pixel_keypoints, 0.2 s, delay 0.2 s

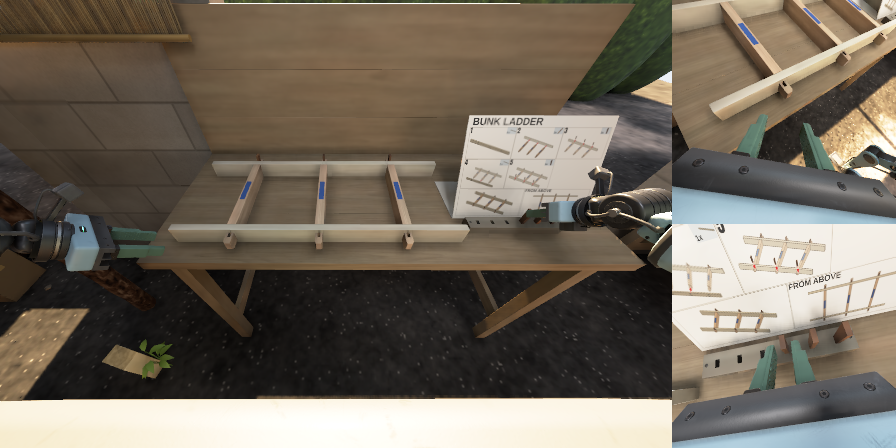R 562 -29 626, 1 0 100, 100 0 -1, 21. L -395 41 482, 51 11 86, 70 52 -48, 46. Base. Head 0 48. Camera 529, 0 -67 -74

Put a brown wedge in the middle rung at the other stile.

R735479546684482537698482537 L232523500 B500500500 E500500
